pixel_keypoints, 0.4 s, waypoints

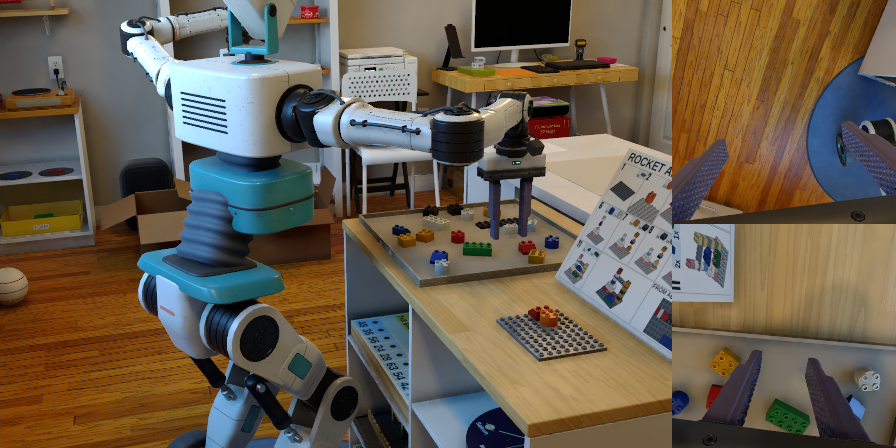R 358 16 1651, 3 95 30, -98 8 -17, 50. L -271 -336 2303, 3 95 32, 67 22 -71, 128. Base. Camera 640, -3 -95 -32

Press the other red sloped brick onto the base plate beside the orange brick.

R692414559704492558674495560 L404263500421330500392322500 B500500500
